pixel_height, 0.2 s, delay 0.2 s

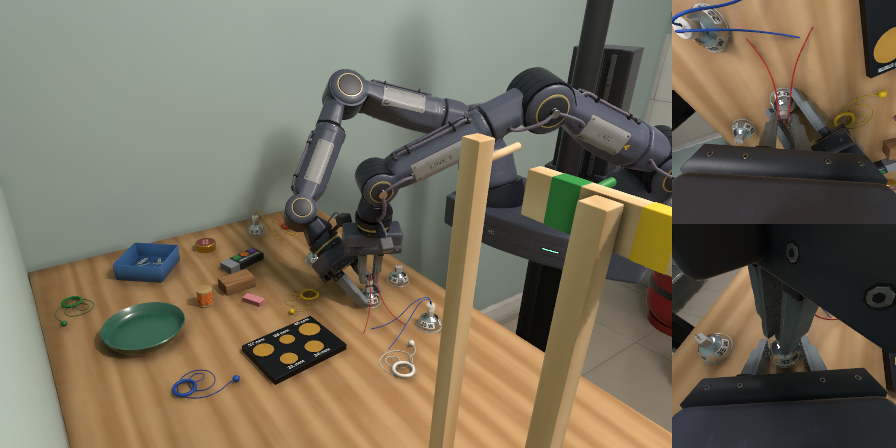R 69 588 920, 65 63 -43, -56 0 -83, 45. L 69 545 922, -2 98 18, -99 0 -10, 16. Base. Camera 606, 0 42 91, 100 0 0

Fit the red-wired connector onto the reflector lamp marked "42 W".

R368293019500500500490 L369274064500500500484 B500500500
